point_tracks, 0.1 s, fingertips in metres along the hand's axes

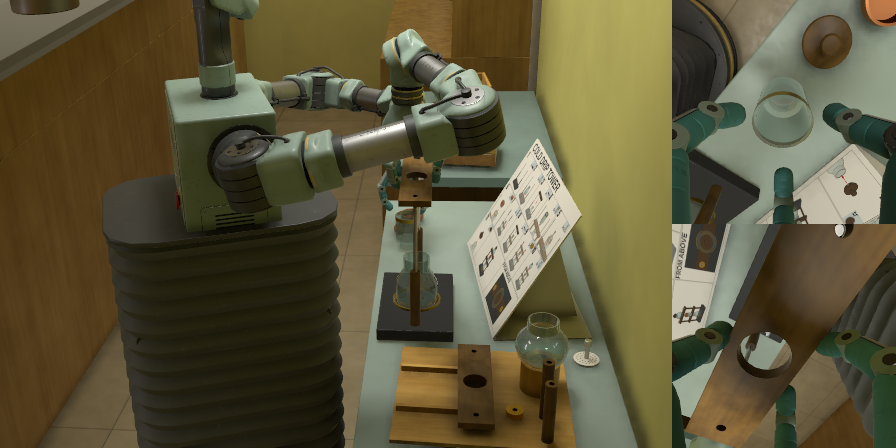R 139 -93 1687, 4 91 42, -99 -1 12, 64, tips 0 -52 147, 30 18 146, -28 18 145. L 168 -48 2033, 4 91 42, 39 -40 83, 69, tips 0 43 146, 37 -21 146, -36 -21 146. Base. Camera 933, -4 -91 -42
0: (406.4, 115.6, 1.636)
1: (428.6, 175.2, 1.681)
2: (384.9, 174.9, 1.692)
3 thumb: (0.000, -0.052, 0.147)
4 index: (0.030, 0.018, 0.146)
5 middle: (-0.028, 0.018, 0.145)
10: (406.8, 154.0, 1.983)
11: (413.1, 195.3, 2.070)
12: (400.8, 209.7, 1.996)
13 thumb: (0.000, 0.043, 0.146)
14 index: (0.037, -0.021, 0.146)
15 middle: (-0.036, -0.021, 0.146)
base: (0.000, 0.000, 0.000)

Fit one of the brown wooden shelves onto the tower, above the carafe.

0: (406.3, 123.8, 1.643)
1: (424.5, 182.9, 1.689)
2: (388.9, 182.6, 1.698)
3 thumb: (0.000, -0.032, 0.144)
4 index: (0.031, 0.008, 0.144)
5 middle: (-0.025, 0.005, 0.142)
10: (406.8, 154.0, 1.983)
11: (413.1, 195.3, 2.070)
12: (400.7, 209.8, 1.996)
15 middle: (-0.037, -0.022, 0.146)
